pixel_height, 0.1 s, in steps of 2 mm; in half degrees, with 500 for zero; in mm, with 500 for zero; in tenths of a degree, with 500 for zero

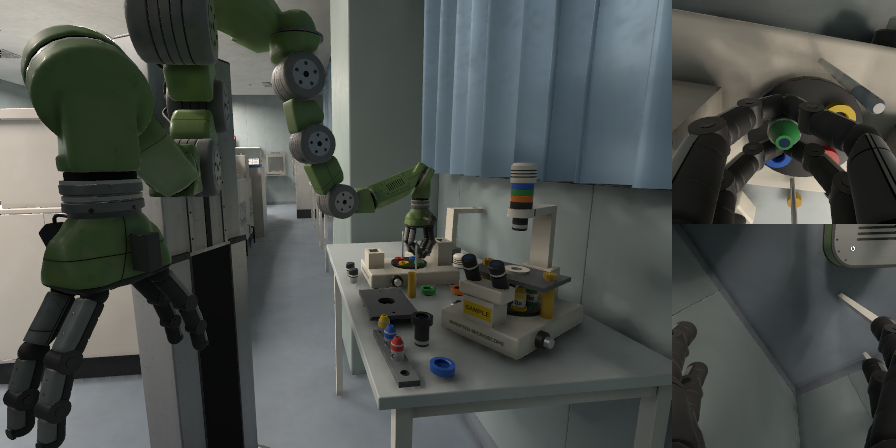R -199 189 301, 0 100 0, 38 0 93, 126, tips 18 -74 147, 18 74 147, -18 74 147, -18 -74 147. L 272 300 1138, 0 100 0, -97 0 -23, 0, tips 19 5 146, 18 -6 147, -18 -5 146, -18 6 146. Base. Camera 1195, 0 17 99, 100 2 0

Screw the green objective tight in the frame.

R125370503 L418252448500559500500t500488494i500520490m500518491r500482491 B500500500
